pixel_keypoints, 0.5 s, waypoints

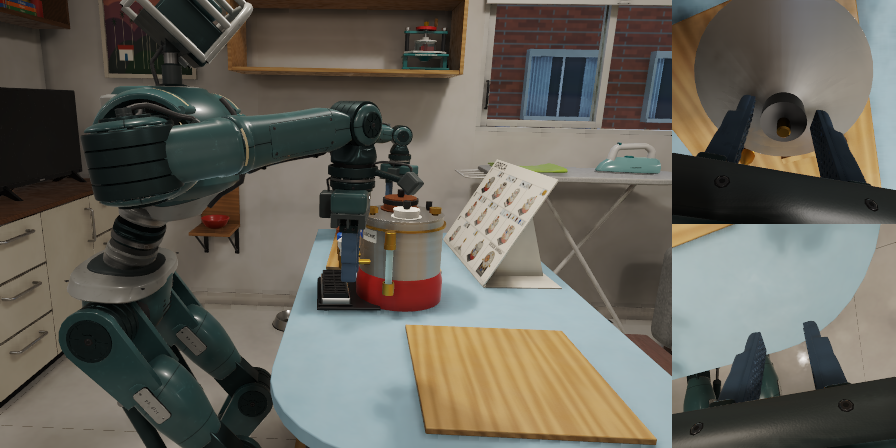R 21 65 733, -2 97 23, -12 23 -97, 34. L 192 -66 1565, -2 97 24, 80 16 -58, 50. Base. Camera 428, 2 -97 -24

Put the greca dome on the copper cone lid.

L562410500567469504553466496 B500500500
